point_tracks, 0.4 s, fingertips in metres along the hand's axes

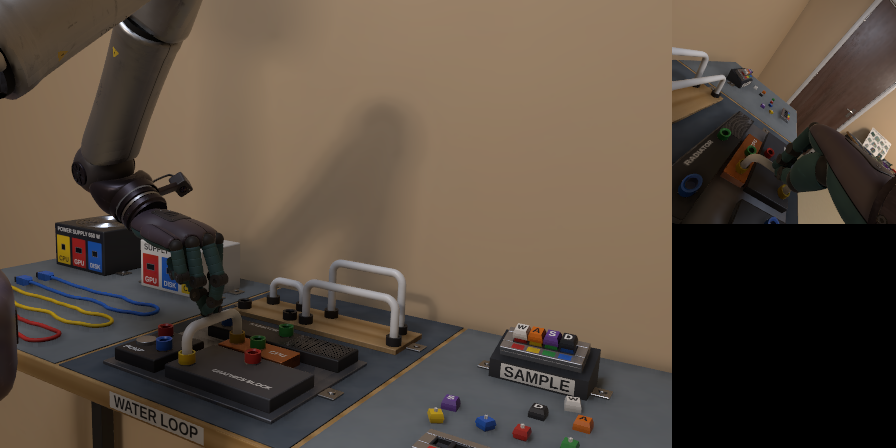R -157 100 811, 24 97 -1, 81 -21 -55, 0, tips 14 41 124, 23 48 125, 6 50 124, -10 40 62, -21 39 56. Camera 328, 4 -98 -17
0: (185.4, 209.9, 0.812)
1: (203.0, 304.5, 0.816)
2: (214.3, 302.3, 0.805)
3 thumb: (0.014, 0.041, 0.124)
4 index: (0.023, 0.048, 0.125)
5 middle: (0.006, 0.050, 0.124)
6 ring: (-0.010, 0.040, 0.062)
7 little: (-0.021, 0.039, 0.056)

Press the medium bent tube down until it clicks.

0: (185.0, 220.2, 0.814)
1: (202.6, 314.5, 0.818)
2: (213.8, 312.4, 0.807)
3 thumb: (0.015, 0.046, 0.123)
4 index: (0.023, 0.049, 0.125)
6 ring: (-0.010, 0.040, 0.061)
7 little: (-0.021, 0.040, 0.055)
